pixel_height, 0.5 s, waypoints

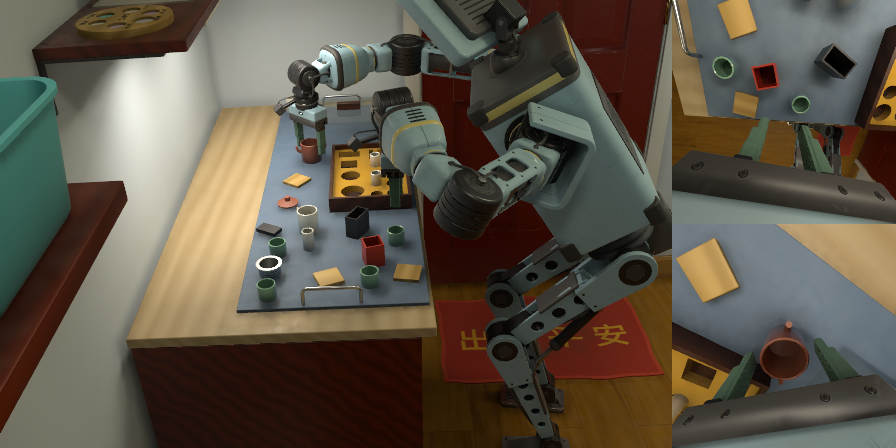R -134 876 1893, 0 100 0, -68 0 73, 80. L 76 776 1392, 1 100 1, 18 -1 98, 42. Base. Camera 931, -4 52 86, 100 7 0

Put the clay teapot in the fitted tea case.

R310148044500500500500 L396195155499499501500 B500500500
